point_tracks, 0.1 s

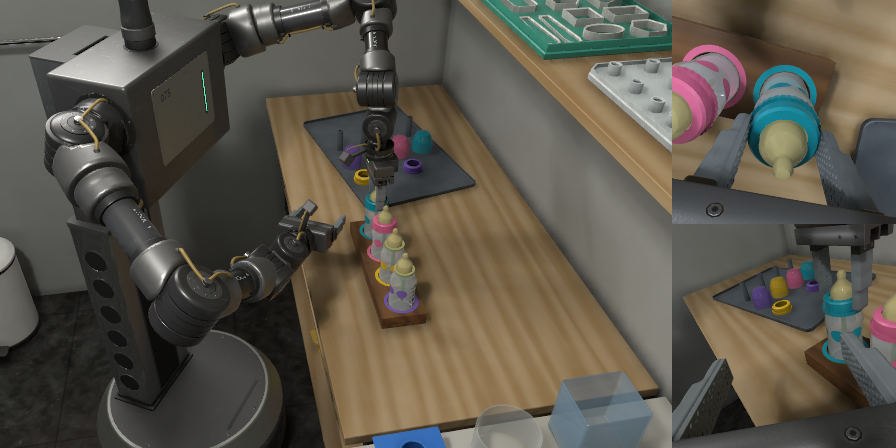R -34 -17 1495, 33 -40 86, 94 21 -26, 88. L 98 -63 1607, 0 80 60, -21 -59 78, 53. Base. Camera 1855, 1 -80 -61
0: (300.4, 237.4, 1.392)
1: (297.8, 210.5, 1.509)
2: (342.8, 220.3, 1.481)
10: (377.6, 154.2, 1.534)
11: (371.9, 188.6, 1.635)
12: (379.5, 205.4, 1.579)
base: (0.000, 0.000, 0.000)

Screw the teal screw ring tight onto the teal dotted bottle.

0: (300.9, 237.6, 1.393)
1: (298.4, 210.6, 1.510)
2: (343.4, 220.6, 1.482)
10: (377.6, 156.1, 1.537)
11: (372.1, 191.2, 1.635)
12: (378.7, 206.2, 1.585)
